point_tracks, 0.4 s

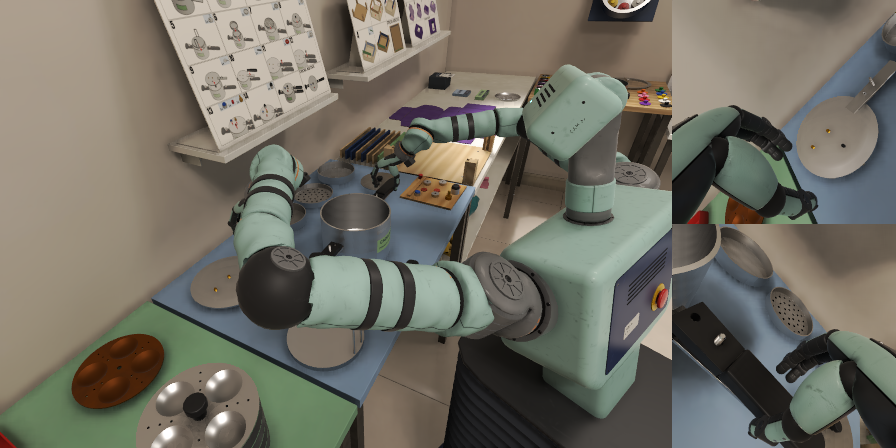R 154 -120 1200, 5 83 56, -87 -24 44, 48, tips 13 9 105, 18 69 106, 3 70 105. L -172 26 815, 5 83 56, 88 23 -42, 44, tips 12 -11 105, 17 -67 105, 3 -68 105. Base. Camera 685, -5 -83 -56
0: (385.3, 148.4, 1.133)
1: (394.8, 186.7, 1.185)
2: (374.5, 182.4, 1.215)
3: (0.013, 0.009, 0.105)
4: (0.018, 0.069, 0.106)
5: (0.003, 0.070, 0.105)
10: (242.9, 185.0, 0.747)
11: (265.5, 238.9, 0.801)
12: (241.6, 231.4, 0.828)
13: (0.012, -0.011, 0.105)
14: (0.017, -0.067, 0.105)
15: (0.003, -0.068, 0.105)
base: (0.000, 0.000, 0.000)

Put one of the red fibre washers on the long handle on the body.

0: (385.7, 137.1, 1.113)
1: (395.5, 176.6, 1.165)
2: (374.7, 172.4, 1.195)
3: (0.012, 0.009, 0.105)
10: (243.0, 185.0, 0.747)
11: (265.6, 238.8, 0.801)
12: (241.7, 231.4, 0.828)
